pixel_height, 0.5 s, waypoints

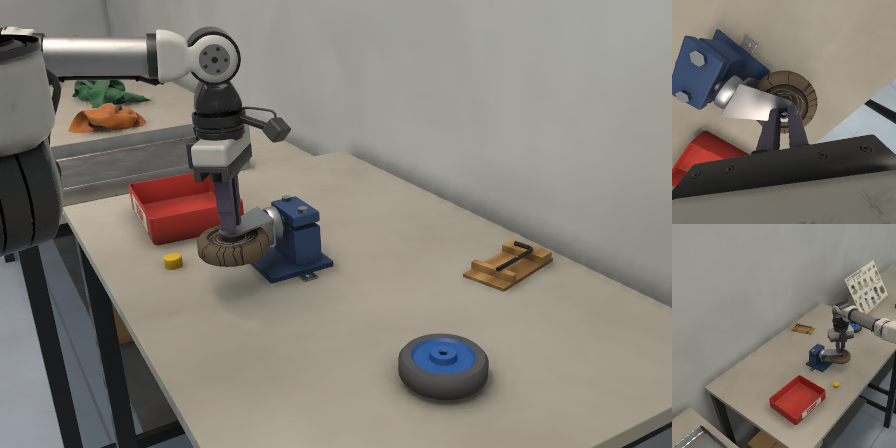R -160 365 899, 1 100 0, -16 0 -99, 12. Base. Camera 473, -1 39 92, 100 4 0

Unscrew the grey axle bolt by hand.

R230218107499357500488 B500500500
